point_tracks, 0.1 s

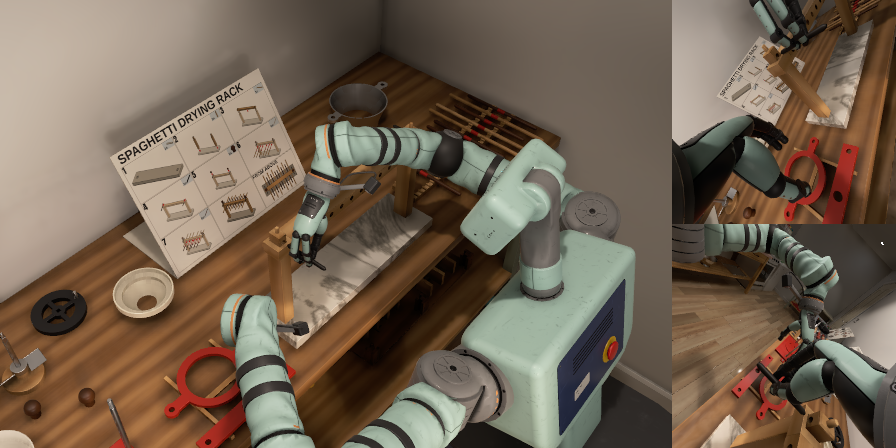R -45 57 1315, -1 78 63, -57 51 -64, 3, tips 12 33 104, 18 50 107, 3 49 106. L -144 194 1266, 0 70 72, 33 68 -66, 56, tips 12 -5 104, 18 -74 105, 4 -74 106. Base. Camera 1250, 1 -70 -72
0: (308.5, 201.1, 1.240)
1: (313.3, 251.6, 1.322)
2: (305.6, 258.8, 1.307)
3: (0.012, 0.033, 0.104)
4: (0.018, 0.050, 0.107)
5: (0.003, 0.049, 0.106)
10: (243.9, 292.8, 1.180)
11: (255.9, 354.8, 1.241)
12: (244.7, 320.0, 1.291)
13: (0.012, -0.005, 0.104)
14: (0.018, -0.074, 0.105)
15: (0.004, -0.074, 0.106)
base: (0.000, 0.000, 0.000)

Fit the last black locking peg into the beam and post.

0: (307.4, 200.6, 1.241)
1: (311.7, 251.7, 1.322)
2: (305.0, 257.8, 1.309)
3: (0.012, 0.042, 0.101)
4: (0.018, 0.047, 0.106)
5: (0.003, 0.044, 0.104)
10: (244.2, 292.8, 1.179)
11: (256.1, 354.9, 1.241)
12: (244.9, 320.0, 1.291)
15: (0.003, -0.074, 0.105)
